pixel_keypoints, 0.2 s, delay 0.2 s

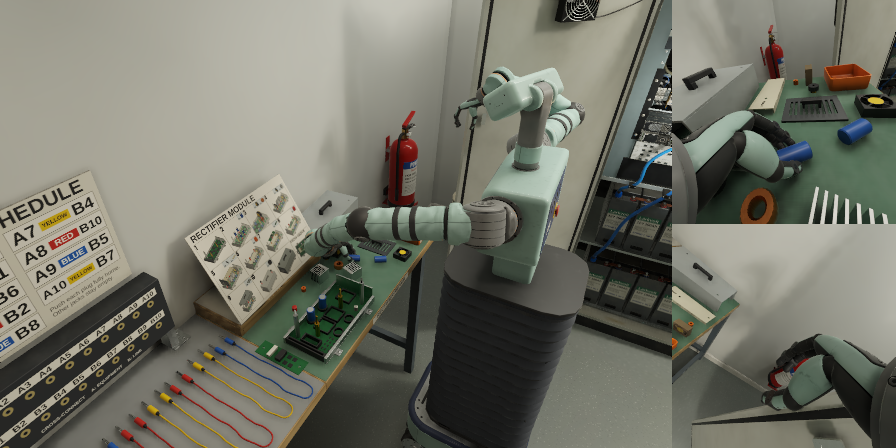R 479 -366 1595, 4 82 57, -74 -36 57, 39, tips 13 14 105, 20 64 106, 5 65 105. L 59 118 1546, 60 68 42, -7 57 -82, 19, tips 12 -22 105, 20 -53 106, 5 -55 105. Base. Camera 995, -4 -82 -57

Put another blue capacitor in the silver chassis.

R631304500t500500500m500499500 L495505487515541492515534484t501487497i499506498m500504498 B500500500
